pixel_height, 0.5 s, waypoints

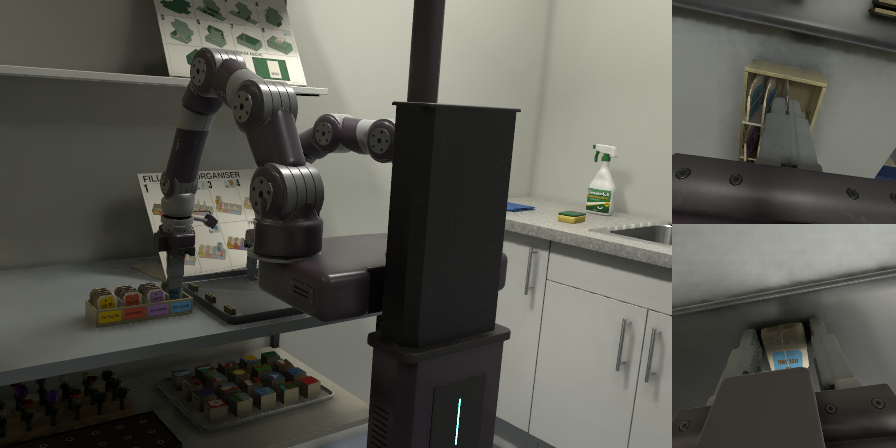R -177 457 1689, -8 99 12, 81 0 59, 49. L -336 407 1393, -4 100 6, 58 7 -81, 1. Base. Camera 475, 1 18 98, 100 -5 0

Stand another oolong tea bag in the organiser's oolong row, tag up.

R259271023500501500478 L174282067500500500515 B500500500
